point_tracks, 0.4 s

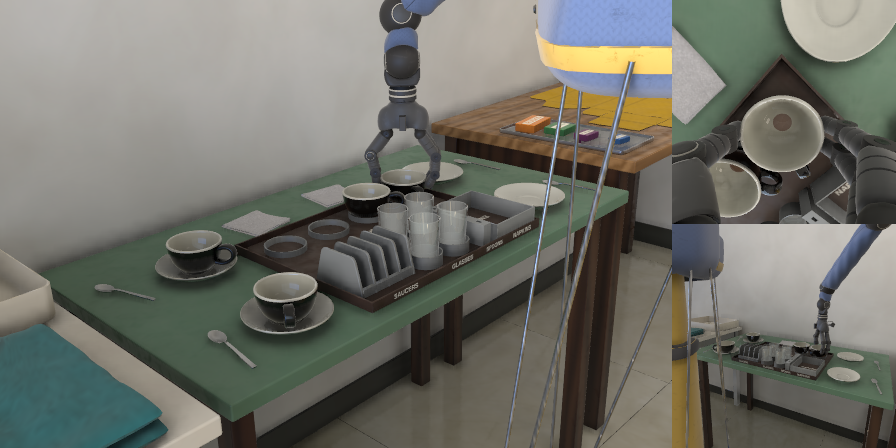R 154 -104 1748, 5 93 37, 99 -1 -12, 94, tips 0 -62 177, 15 54 178, -15 56 178. Base. Camera 618, -5 -93 -37
0: (402.3, 124.9, 1.703)
1: (378.0, 177.1, 1.754)
2: (428.9, 176.3, 1.741)
3: (0.000, -0.062, 0.177)
4: (0.015, 0.054, 0.178)
5: (-0.015, 0.056, 0.178)
base: (0.000, 0.000, 0.000)

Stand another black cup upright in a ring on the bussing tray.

0: (397.7, 112.0, 1.684)
1: (368.4, 165.0, 1.739)
2: (429.9, 164.5, 1.718)
3: (0.000, -0.076, 0.177)
4: (0.015, 0.072, 0.178)
5: (-0.015, 0.072, 0.178)
